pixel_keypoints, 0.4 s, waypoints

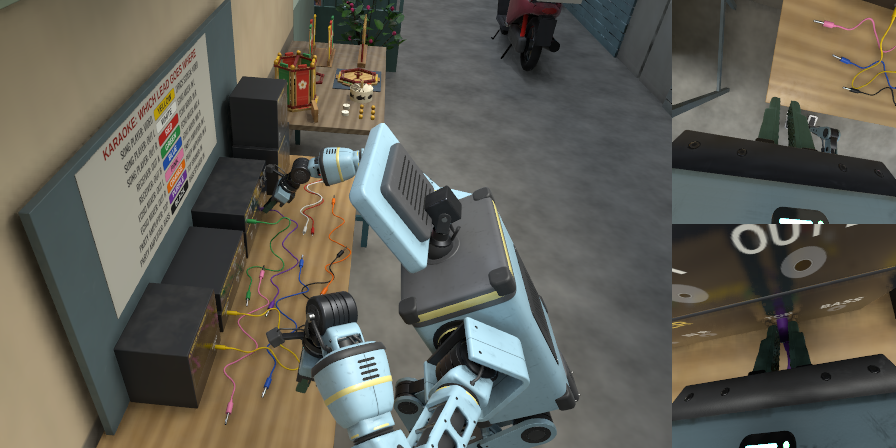R -249 -58 1895, -63 59 50, 8 -60 80, 12. L -65 311 1037, -28 75 60, 9 -60 80, 12. Base. Camera 1934, 4 -80 -60

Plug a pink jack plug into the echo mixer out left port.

R450444500430480497431470502 L481678501466724501464744501 B501500501
